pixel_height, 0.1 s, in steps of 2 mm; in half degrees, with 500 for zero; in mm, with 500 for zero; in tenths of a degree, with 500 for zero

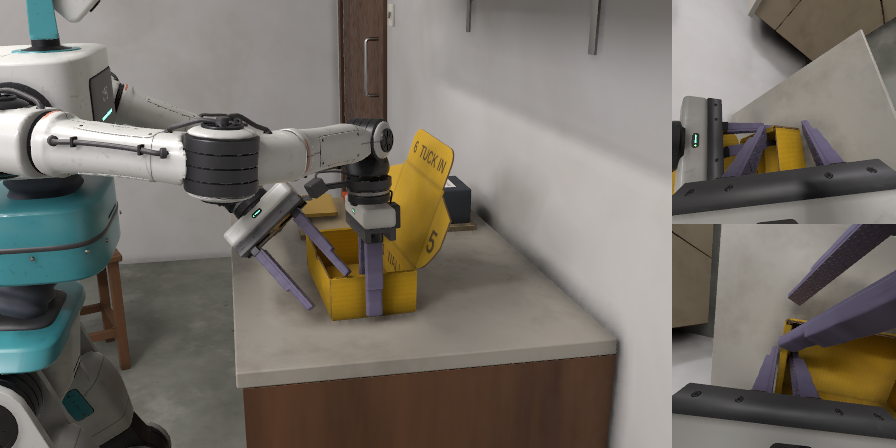R 46 476 1070, 2 100 -6, -20 6 98, 22. L -26 440 1062, 65 64 -40, -74 66 -13, 65. Base. Camera 1337, -1 31 95, 100 2 0

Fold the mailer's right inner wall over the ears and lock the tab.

R373305429500500501500 L327298435505498512495 B500500500
